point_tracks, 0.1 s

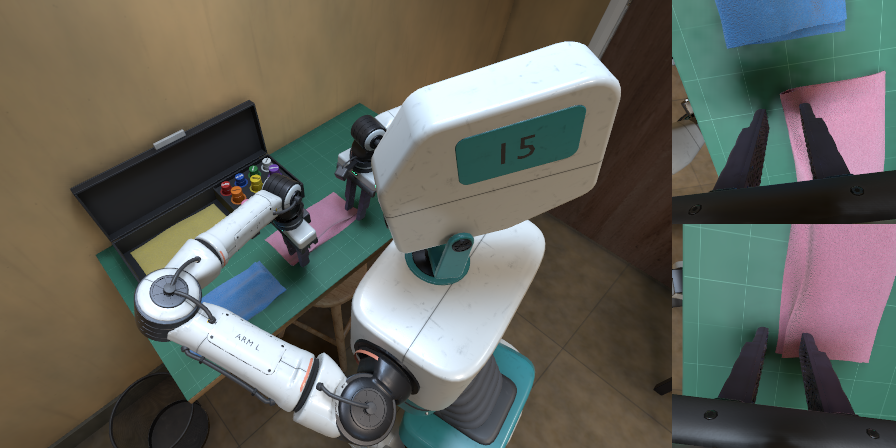R 51 -37 1080, -8 63 77, -66 -61 43, 34. L -92 78 993, 5 54 84, -67 -61 43, 34. Base. Camera 1646, -2 -61 -79
0: (359.6, 177.3, 0.988)
1: (361.0, 215.3, 1.069)
2: (347.2, 203.3, 1.092)
10: (290.8, 228.9, 0.892)
11: (290.9, 247.5, 1.005)
12: (304.7, 261.6, 0.981)
base: (0.000, 0.000, 0.000)

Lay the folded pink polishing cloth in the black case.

0: (359.5, 181.3, 0.998)
1: (360.9, 218.7, 1.079)
2: (347.1, 206.7, 1.102)
10: (291.7, 232.7, 0.904)
11: (291.3, 250.4, 1.017)
12: (305.0, 264.5, 0.994)
